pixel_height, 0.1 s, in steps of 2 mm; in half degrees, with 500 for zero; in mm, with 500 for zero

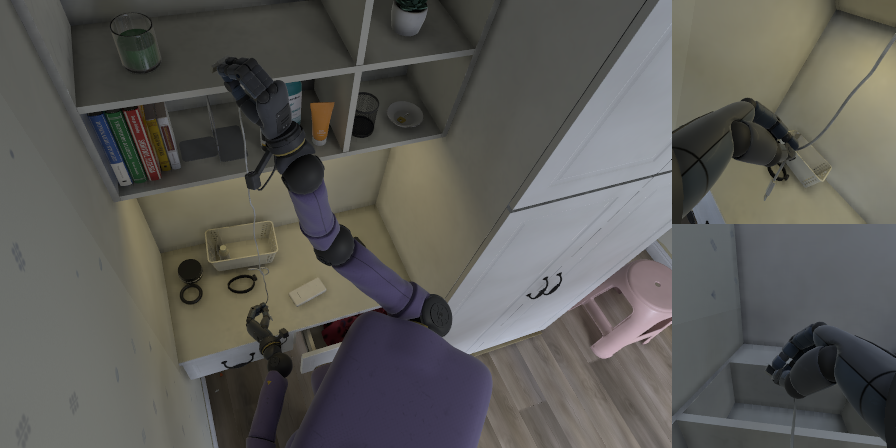R -116 464 567, -79 -37 49, 31 -93 -19, 0, tips 18 36 104, 26 50 106, 7 50 106. L -100 1367 585, 18 34 92, 98 0 -19, 0, tips 17 -35 106, 26 -42 107, 7 -42 107. Camera 1688, 8 83 55, 100 -9 0

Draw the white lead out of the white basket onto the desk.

R227072612t502517492i500488493m500495497 L262309158499500501500t502482493i500511494m500507497
